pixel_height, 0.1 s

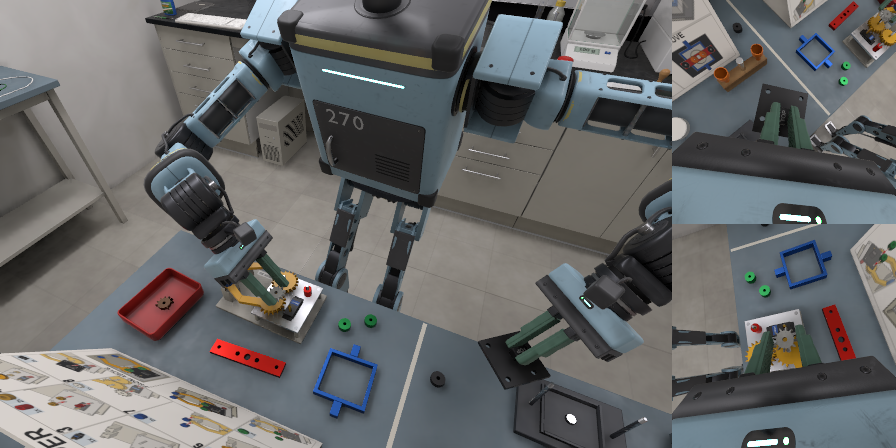R -107 525 369, 57 78 -26, -41 0 -91, 32. L 262 463 227, -61 77 -16, -24 1 97, 13. Base. Camera 618, 0 70 72, 100 -1 0

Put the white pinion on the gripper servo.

R273289091500500500469 L521349155500500500487 B500500500
